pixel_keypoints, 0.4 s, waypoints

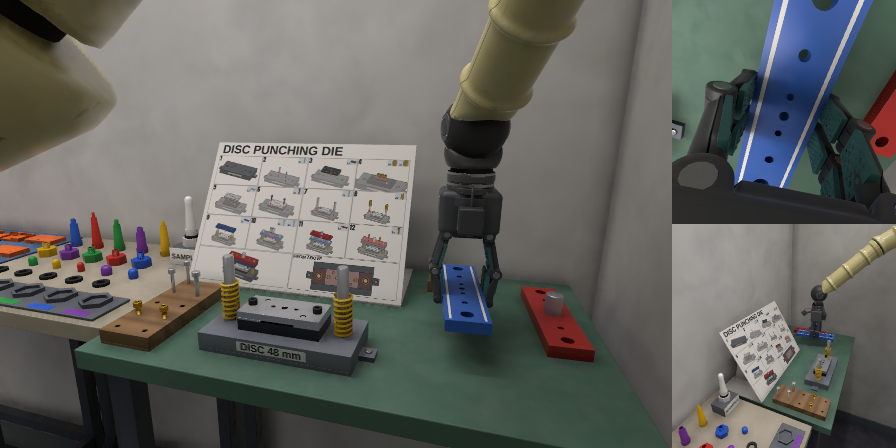R 186 94 613, 0 97 25, 98 5 -20, 56. Base. Camera 1114, 0 -97 -24

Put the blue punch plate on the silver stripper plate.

R619411474590535469637537483 B500500500
